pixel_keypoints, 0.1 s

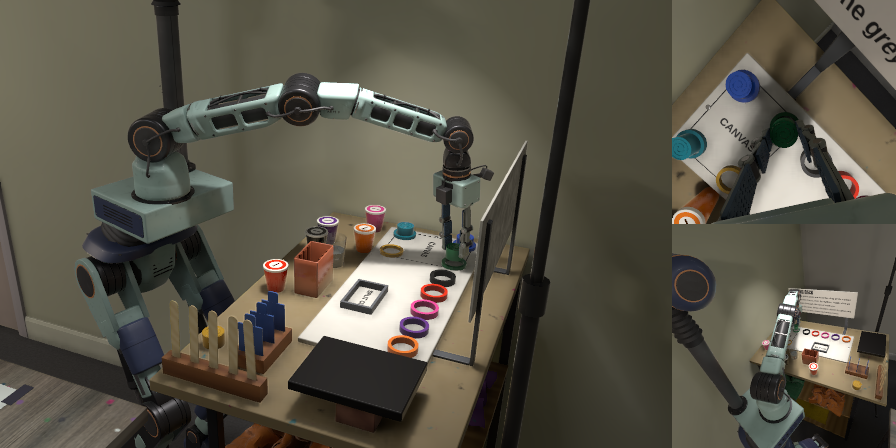R 287 49 1626, 7 88 47, 60 34 -72, 42. Base. Camera 775, 2 -91 -41

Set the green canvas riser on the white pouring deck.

R618463500609524498625536502 B500500500
